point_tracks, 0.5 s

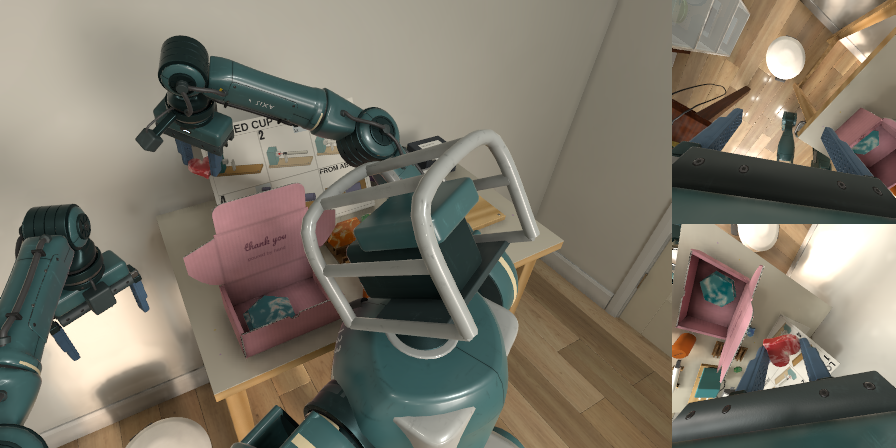R -235 -107 766, -15 50 85, -92 -38 6, 43. L -367 166 708, 0 77 64, 63 -50 60, 110. Base. Camera 756, 0 -77 -64
0: (191.7, 112.7, 0.664)
1: (217.1, 168.4, 0.764)
2: (184.3, 155.0, 0.768)
10: (80.8, 274.2, 0.631)
11: (143.9, 301.5, 0.747)
12: (68.2, 352.7, 0.669)
base: (0.000, 0.000, 0.000)

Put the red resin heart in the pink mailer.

0: (191.6, 112.8, 0.663)
1: (214.5, 167.4, 0.764)
2: (186.8, 156.1, 0.767)
10: (80.7, 274.4, 0.631)
11: (143.8, 301.6, 0.746)
12: (68.1, 352.9, 0.669)
base: (-0.055, 0.077, -0.213)
